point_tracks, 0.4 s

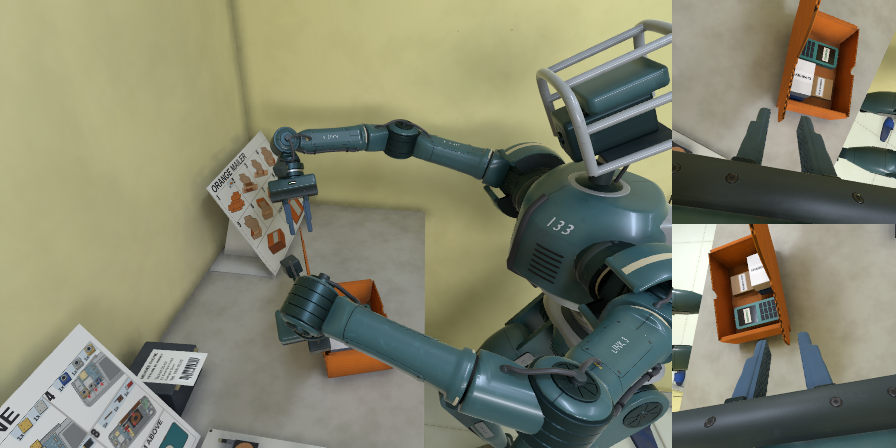R -83 11 1006, 19 98 -4, -98 19 -7, 30. L -30 183 732, 1 38 92, 98 -20 7, 30. Base. Camera 742, -2 -85 -53
0: (290.4, 177.8, 1.010)
1: (310.3, 225.6, 1.007)
2: (289.4, 229.6, 1.004)
10: (313.1, 316.9, 0.621)
11: (331.5, 326.4, 0.733)
12: (303.1, 332.6, 0.730)
base: (0.000, 0.000, 0.000)

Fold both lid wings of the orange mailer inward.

0: (292.5, 193.8, 1.008)
1: (313.1, 241.5, 1.005)
2: (292.2, 245.8, 1.002)
10: (314.2, 321.4, 0.656)
11: (332.0, 329.6, 0.768)
12: (304.9, 335.6, 0.765)
